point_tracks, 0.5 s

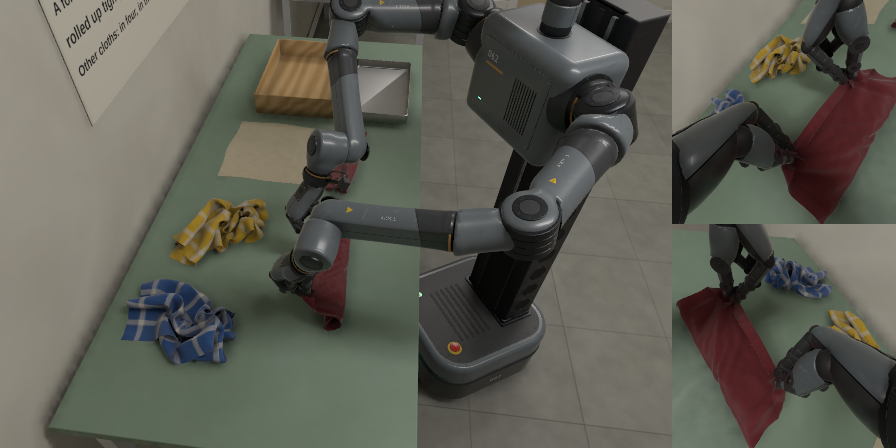R -51 21 1187, 30 67 68, -89 45 -5, 0, tips 17 38 124, 24 50 125, 6 49 125, -14 43 56. L -71 137 1073, 22 68 70, 85 21 -48, 0, tips 15 -39 125, 24 -52 125, 6 -49 125, -14 -43 57. Base. Camera 963, 1 -68 -73
0: (295.9, 196.4, 1.105)
1: (317.5, 230.1, 1.187)
2: (310.0, 233.9, 1.186)
3: (0.017, 0.038, 0.124)
4: (0.024, 0.050, 0.125)
5: (0.006, 0.049, 0.125)
6: (-0.014, 0.043, 0.056)
10: (285.5, 251.0, 0.989)
11: (305.8, 287.9, 1.068)
12: (298.2, 285.3, 1.078)
13: (0.015, -0.039, 0.125)
14: (0.024, -0.052, 0.125)
15: (0.006, -0.049, 0.125)
16: (-0.014, -0.043, 0.057)
base: (0.000, 0.000, 0.000)

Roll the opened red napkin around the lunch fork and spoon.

0: (295.2, 198.3, 1.111)
1: (316.6, 231.9, 1.193)
2: (309.0, 235.4, 1.193)
3: (0.019, 0.062, 0.115)
4: (0.023, 0.038, 0.120)
5: (0.006, 0.038, 0.119)
6: (-0.013, 0.042, 0.056)
10: (284.5, 253.5, 0.995)
11: (304.9, 290.0, 1.074)
12: (297.0, 287.6, 1.084)
13: (0.019, -0.065, 0.114)
14: (0.023, -0.038, 0.119)
15: (0.006, -0.038, 0.119)
16: (-0.013, -0.042, 0.057)
